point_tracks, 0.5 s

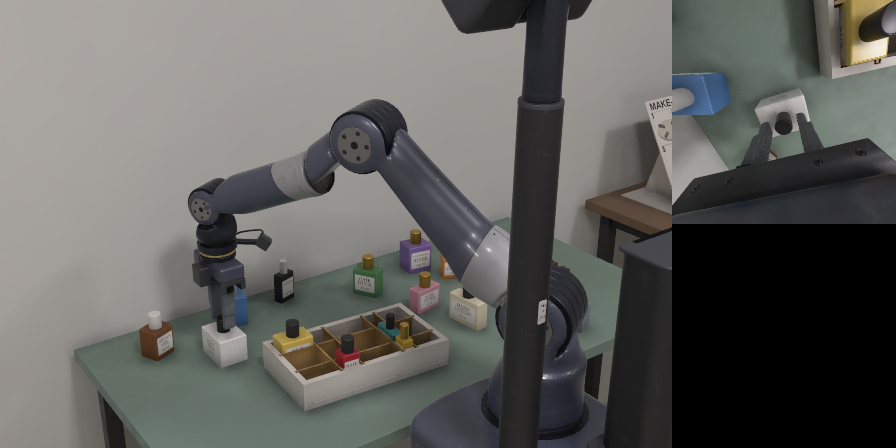R -205 168 1692, 2 92 39, 55 32 -77, 38. Base. Camera 899, -2 -92 -39
0: (217.1, 255.5, 1.645)
1: (214.7, 309.2, 1.714)
2: (229.1, 321.8, 1.669)
base: (0.000, 0.000, 0.000)

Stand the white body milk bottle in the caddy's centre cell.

0: (217.5, 261.3, 1.649)
1: (219.8, 318.8, 1.704)
2: (224.8, 323.2, 1.689)
base: (0.000, 0.000, 0.001)
